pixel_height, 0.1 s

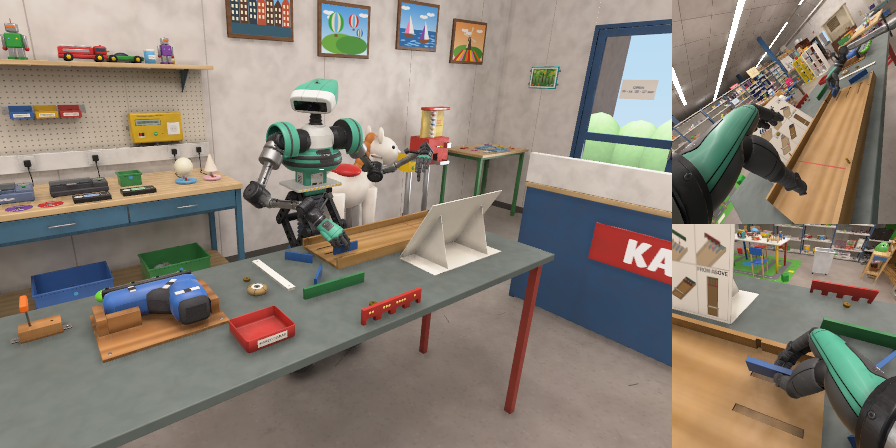R 48 633 1562, 45 84 30, 58 -2 -82, 5, tips 15 35 124, 23 55 125, 6 55 125, -10 43 56, -22 41 51. L 424 455 2080, -16 82 -55, 23 57 79, 96, tips 15 12 123, 21 -106 124, 4 -106 125, -13 -107 122, -28 -104 102. Base. Camera 697, 1 33 94, 100 -2 0

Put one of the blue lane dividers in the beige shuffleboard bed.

R344245062498501500495t500511496i499494498m499494497r500500500l500500500 L417174241t500500500 B500500500
